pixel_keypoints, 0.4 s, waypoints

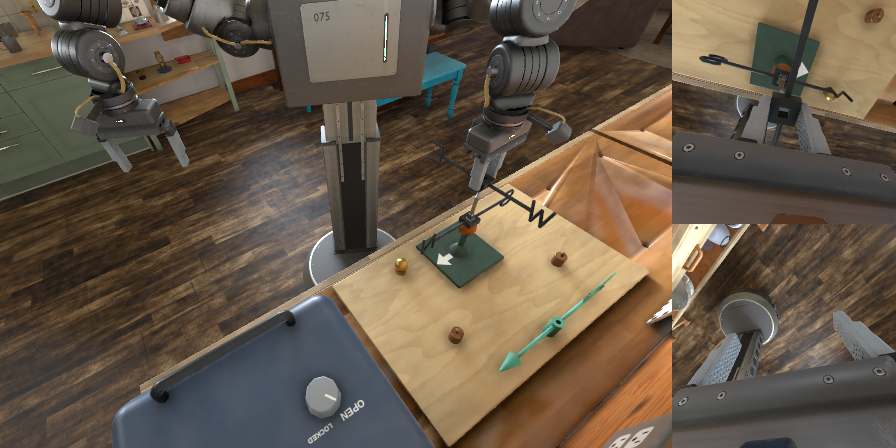R -371 -126 660, 7 67 74, -100 9 2, 110. L 285 -87 626, 7 68 73, -83 45 -34, 32. Camera 679, -7 -67 -74

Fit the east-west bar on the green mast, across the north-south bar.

R286326499 L657376555637455557644448539
